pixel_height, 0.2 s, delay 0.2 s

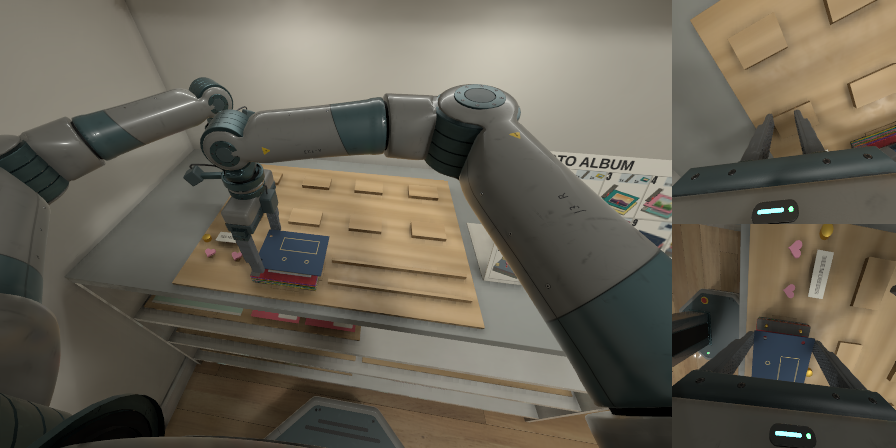R -156 448 348, 1 100 1, 15 -1 99, 109. L -266 466 557, 0 100 0, 90 0 -43, 39. Base. Head 9 47. Camera 528, 0 73 68, 100 0 0

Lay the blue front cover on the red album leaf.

R265245082500500500491 L243191062 B500500500
